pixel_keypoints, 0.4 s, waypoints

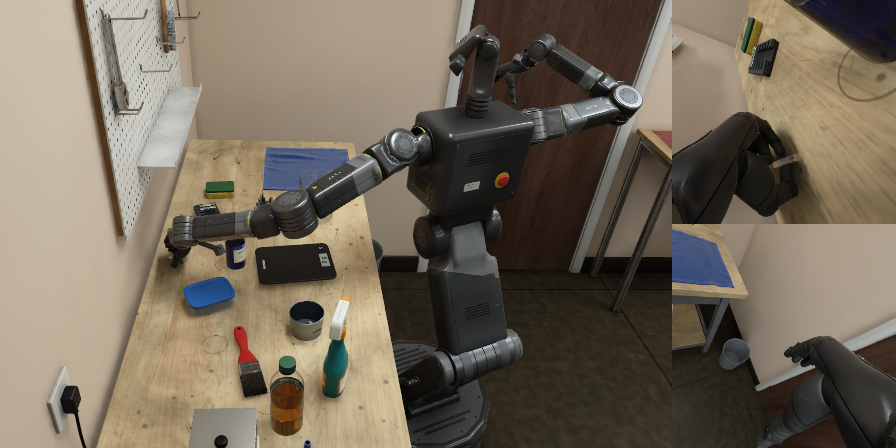R 561 -443 2075, -5 82 56, -68 -45 59, 96, tips 15 -12 123, 21 106 124, 4 106 125, -13 107 122, -28 104 102. L -463 108 1740, -48 72 50, -4 55 -83, 5, tips 18 -32 106, 18 -61 108, 7 -43 74, -10 -40 66, -21 -39 59. Base. Camera 1242, 5 -83 -56

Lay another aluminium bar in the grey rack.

R668256500t500500500r500500500 L354511500339557503341552499t500495500i501505500m499500499l500500500 B500500500
